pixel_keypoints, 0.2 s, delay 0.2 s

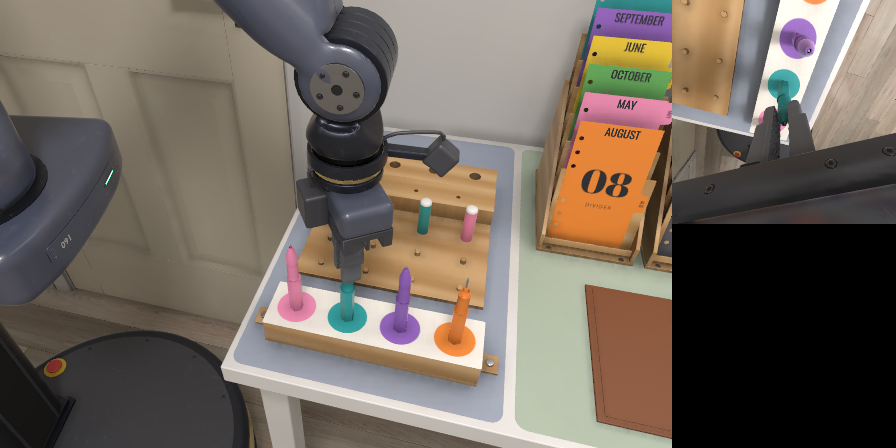R 12 42 562, 1 73 68, 32 65 -69, 11. Base. Camera 537, -2 -73 -69

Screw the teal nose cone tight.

R510423502516549493505566510 B500500500
